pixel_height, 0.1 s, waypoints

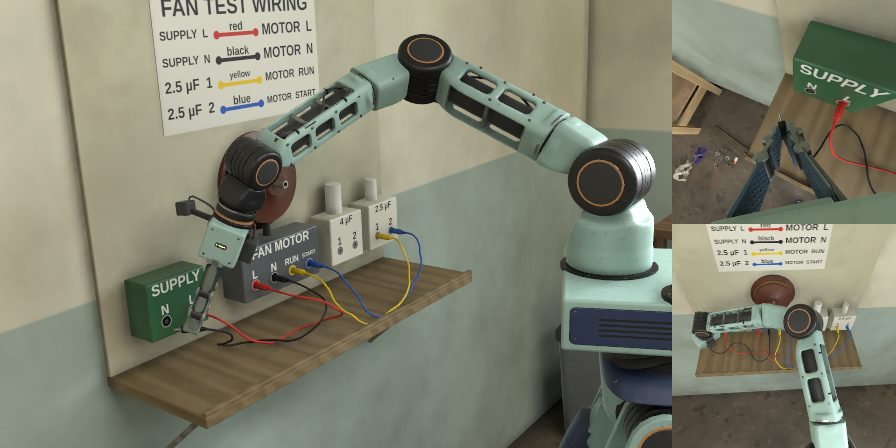R -256 471 1208, -42 91 4, 4 -3 100, 12. Camera 588, -1 26 97, 100 5 0

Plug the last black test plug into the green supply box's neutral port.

R191315119499534500488
